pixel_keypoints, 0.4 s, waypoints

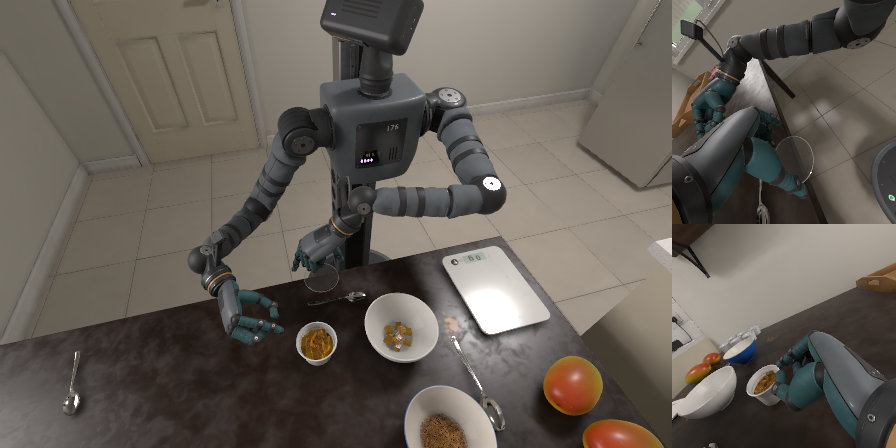R -118 199 677, 92 37 14, -10 58 -81, 6, tips 22 36 108, 20 63 129, 5 51 93, -12 45 83, -24 42 75. L -45 96 835, 2 69 73, 97 -19 16, 72, tips 15 12 123, 16 -105 124, 6 -44 74, -10 -40 66, -21 -39 60. Camera 1464, -1 -69 -73

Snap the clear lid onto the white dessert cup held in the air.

R383617500447614552433684443t494453516i501542496m499552533r501558539l498556530 L478508500497551499464561500t500500500i500500500m500500500l500500500
